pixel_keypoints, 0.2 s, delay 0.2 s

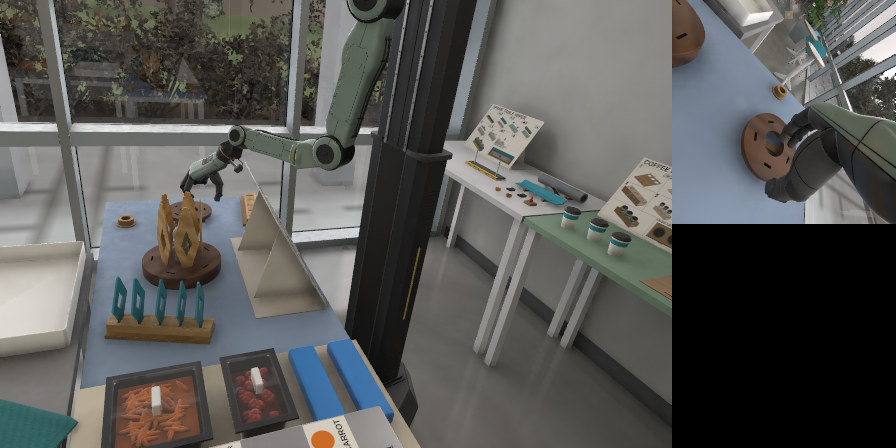R -456 -93 1547, -16 76 63, -97 0 -24, 66, tips 19 13 149, 31 98 150, 8 98 150, -13 48 80. Base. Camera 1486, 11 -89 -44

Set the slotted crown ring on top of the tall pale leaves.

R367426507380469506357468508t500500500i500500500m500500500r500500500 B500500500
